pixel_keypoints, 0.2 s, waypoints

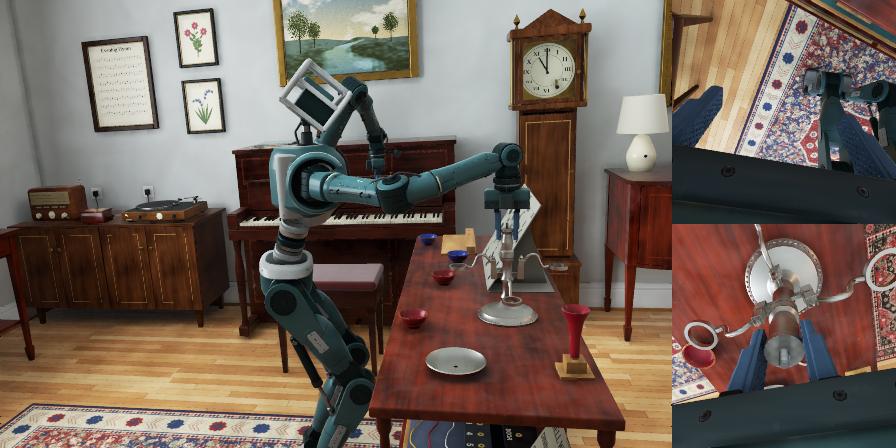R 446 29 1484, 6 98 20, 95 1 -32, 31. L 172 -145 2289, 6 98 20, -1 20 -98, 110. Base. Camera 592, -6 -98 -21

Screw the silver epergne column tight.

R670447499666515499673516500 L540401500 B500500500
